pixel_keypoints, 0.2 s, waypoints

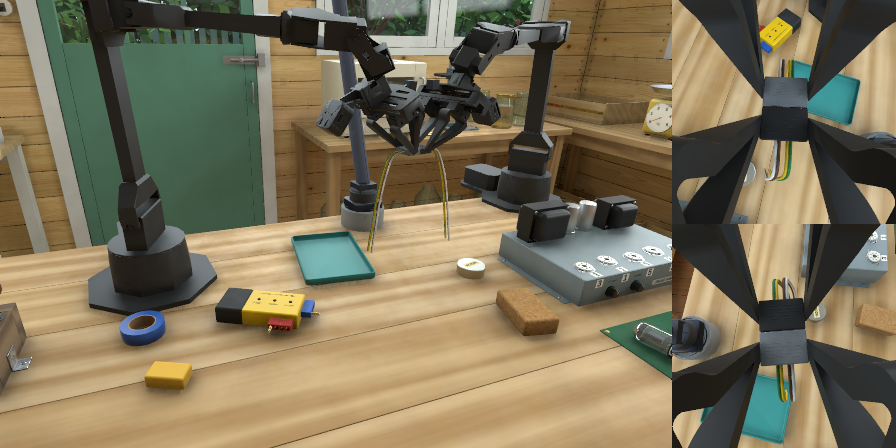R 117 -131 743, 44 70 56, 48 34 -81, 35. L 153 -139 762, -50 87 5, -49 -33 81, 34. Camera 1203, 1 -92 -39

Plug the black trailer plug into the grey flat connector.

R540292500559379497576389503 L621290500577376498595385503
